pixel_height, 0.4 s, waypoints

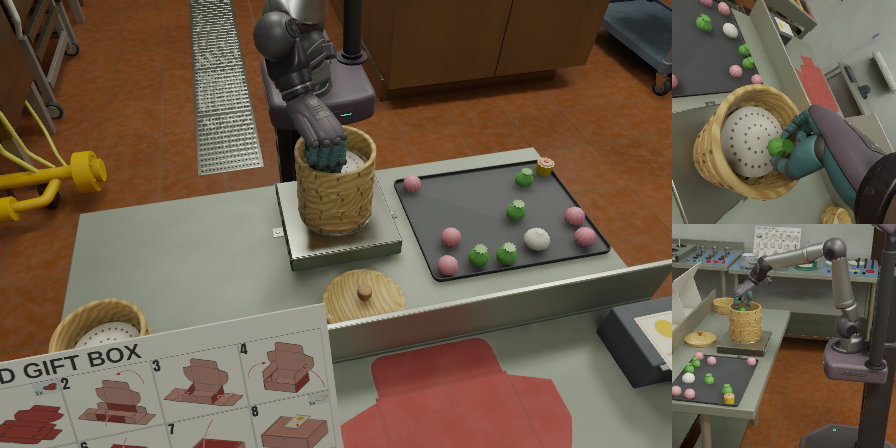R -25 600 712, -10 99 -10, 73 0 -69, 17, tips 15 24 124, 15 69 125, 6 44 67, -10 41 60, -22 41 55. Base. Camera 775, 0 72 69, 100 0 0

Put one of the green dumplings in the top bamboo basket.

R324159193500500500513t500489500i500511500m500500502r500500500l500500500 B500500500
